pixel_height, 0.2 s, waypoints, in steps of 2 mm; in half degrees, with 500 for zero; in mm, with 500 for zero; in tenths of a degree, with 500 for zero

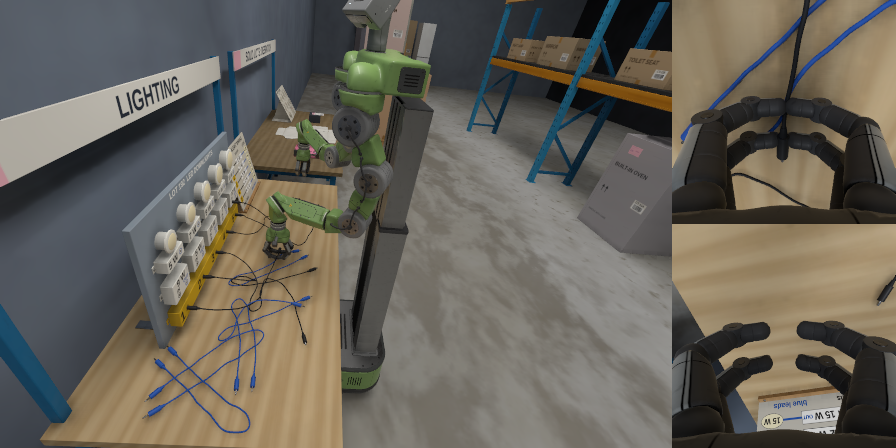R -112 717 1601, 0 100 0, -17 0 -99, 22, tips 18 -19 131, 18 19 131, -18 19 131, -18 -20 131. L -159 840 1029, 0 100 0, -100 0 3, 0, tips 19 8 130, 18 -6 130, -18 -12 129, -18 11 129. Base. Camera 1636, 5 54 84, 100 -10 0

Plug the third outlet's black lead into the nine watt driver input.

R302174459500500500499t500500500i500500500m500501500r500500500 L277254403500500500501t500486490i500521484m500520487r500479486 B500500500
